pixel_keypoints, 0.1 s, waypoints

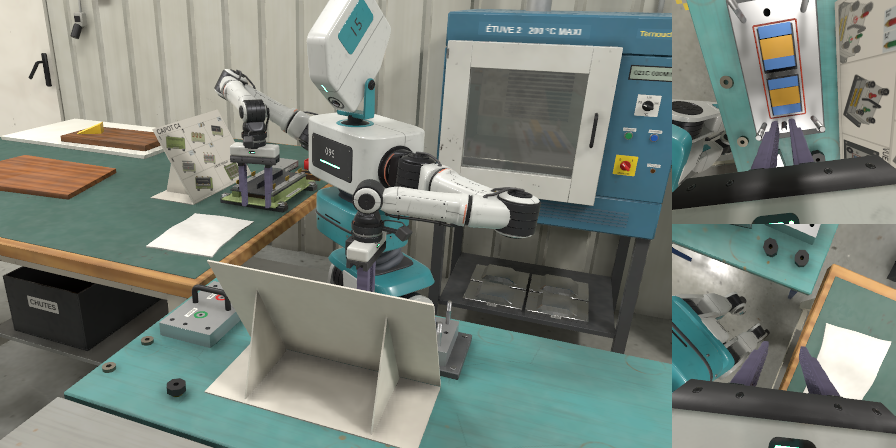R -226 -62 1661, -2 93 36, -98 -8 17, 57. L 66 183 1304, -1 93 37, -38 34 -86, 19. Base. Camera 1622, 1 -93 -37

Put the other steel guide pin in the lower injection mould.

R419405500433467500407463500 L530542498524620498530609498 B500500500
